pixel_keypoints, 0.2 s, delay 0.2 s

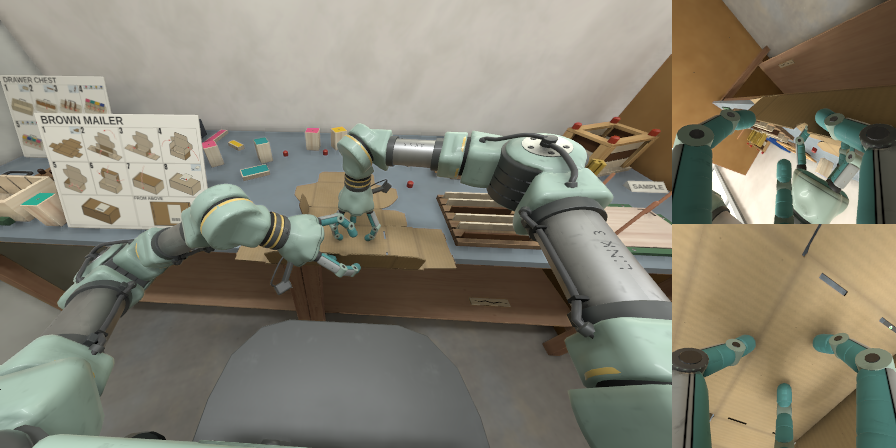R 49 18 619, 0 72 70, -3 69 -72, 68, tips 0 -42 146, 37 21 146, -36 21 146. L 19 59 467, 74 29 60, -67 38 64, 70, tips 0 45 147, 36 -21 147, -36 -21 147. Base. Head 3 45. Camera 466, 0 -71 -70

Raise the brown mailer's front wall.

R519464518516496520517533513t500499501i500499501m496499501 L477501569497522584524539600t500492499i500500500m500500500 B500500500 E499500
